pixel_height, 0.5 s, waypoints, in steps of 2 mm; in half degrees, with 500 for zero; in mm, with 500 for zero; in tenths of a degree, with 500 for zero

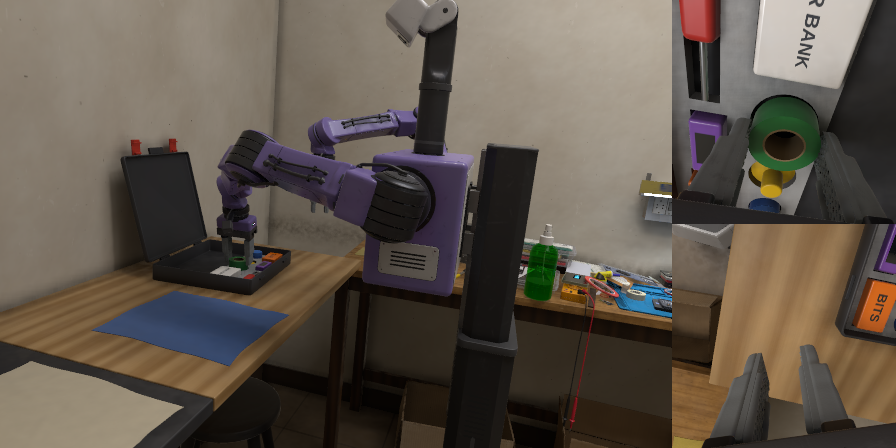R -28 244 1367, 1 100 0, -99 1 -14, 26. L -237 382 1276, 4 98 20, -97 0 24, 51. Base. Camera 1226, 2 21 98, 100 -7 0

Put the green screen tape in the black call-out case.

R319207491 L238260417501500499490 B500500500
